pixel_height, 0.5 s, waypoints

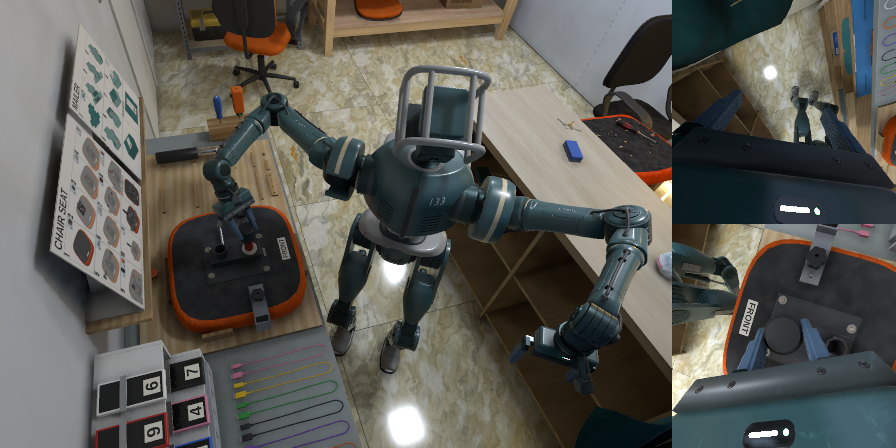R -198 1060 801, 36 87 -34, -69 0 -73, 46. L 510 891 339, 0 100 0, -95 0 31, 110. Base. Camera 1277, 6 78 62, 100 -7 0

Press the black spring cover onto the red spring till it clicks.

R246234196500500499490 L541366385 B500500500
